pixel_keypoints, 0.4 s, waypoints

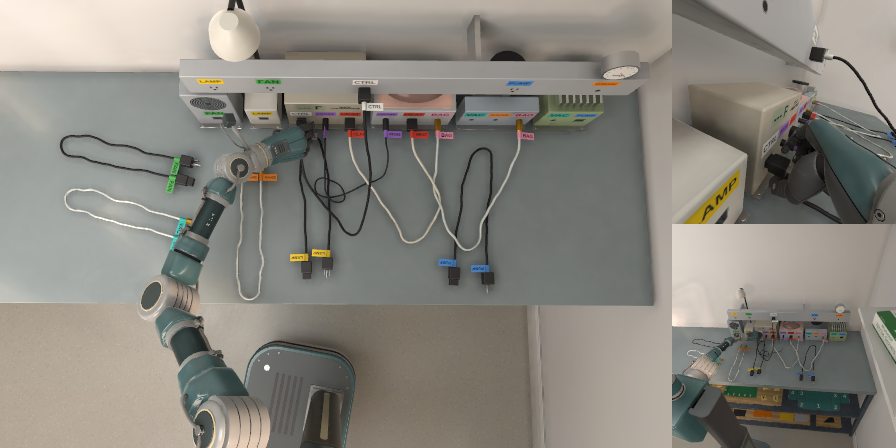R -88 -239 1274, 25 -43 86, 92 -16 -35, 24, tips 15 20 124, 15 74 126, 7 44 74, -10 40 66, -22 39 60. Base. Camera 2125, 0 -13 -99

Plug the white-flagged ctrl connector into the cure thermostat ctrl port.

R435386505458372501469365496t500506500i500494500m500500500r500500500l500500500 B500500500
